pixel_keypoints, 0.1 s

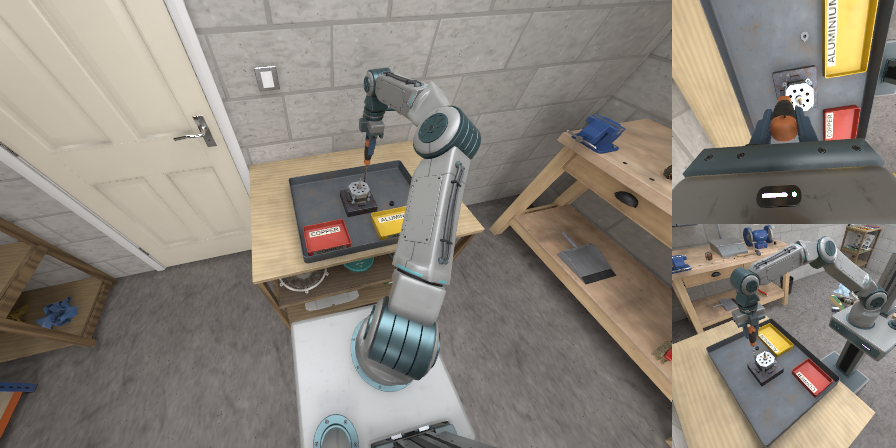R 125 -283 842, 0 61 80, 17 78 -60, 31. Base. Camera 757, 0 -61 -79

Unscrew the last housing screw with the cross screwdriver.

R536337496531383485533387507 B500500500
